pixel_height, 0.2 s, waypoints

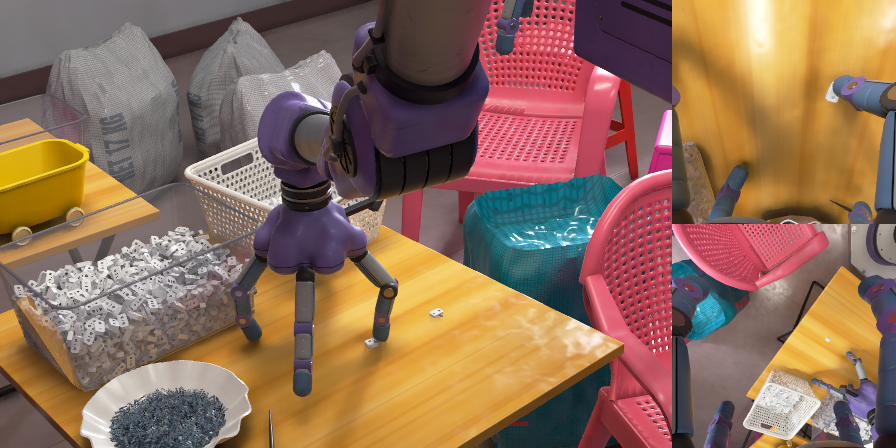R 281 408 1307, 0 100 0, -89 0 -46, 195, tips 0 -110 179, 109 0 179, 0 109 179, -109 0 179. L -65 736 1144, 0 100 0, 100 0 -9, 140, tips 0 80 179, 144 0 160, 0 -80 179, -143 0 160. Camera 759, -2 46 89, 100 5 0

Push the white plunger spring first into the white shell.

R577024350 L315323029500500502499t500498500i503500497m500500500r497500497
